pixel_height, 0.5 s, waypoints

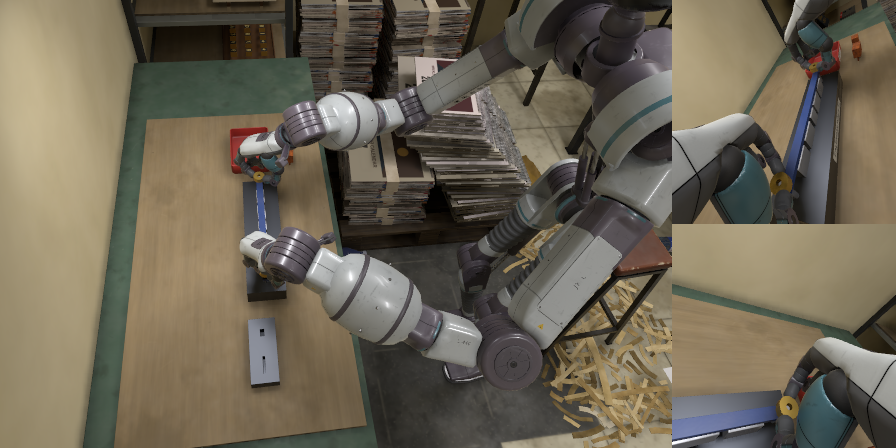R -134 1041 925, -1 100 -3, -89 0 46, 10, tips 23 36 133, 26 77 134, 9 55 80. L -99 1039 638, -1 100 -1, 71 0 -71, 9, tips 25 -37 133, 27 -78 135, 9 -54 80. Camera 1126, 5 80 60, 100 -6 0

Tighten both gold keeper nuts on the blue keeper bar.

R259178085502511499504t500497500i500503499m500500502 L263273086501510499504t500503500i499497500m500501502
